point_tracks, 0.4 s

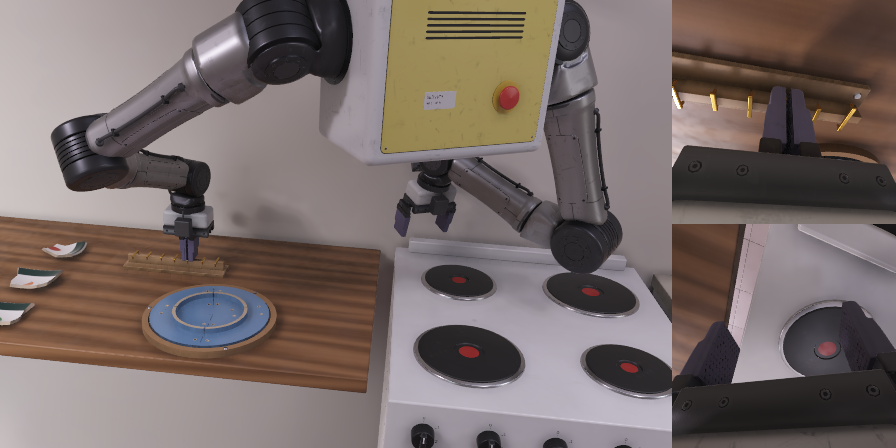R 186 3 1489, -16 83 54, 91 -9 41, 94. L -314 62 1480, -5 92 39, 99 8 -7, 3. Base. Camera 678, 5 -92 -38
0: (434.1, 176.4, 1.424)
1: (397.9, 226.7, 1.465)
2: (443.0, 221.9, 1.512)
10: (187.1, 199.6, 1.433)
11: (194.1, 252.2, 1.479)
12: (183.7, 251.3, 1.480)
base: (0.000, 0.000, 0.000)

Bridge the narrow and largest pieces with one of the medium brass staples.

0: (434.3, 176.4, 1.424)
1: (398.0, 226.7, 1.465)
2: (443.2, 221.9, 1.512)
10: (192.5, 194.5, 1.398)
11: (199.0, 248.4, 1.445)
12: (189.5, 247.8, 1.445)
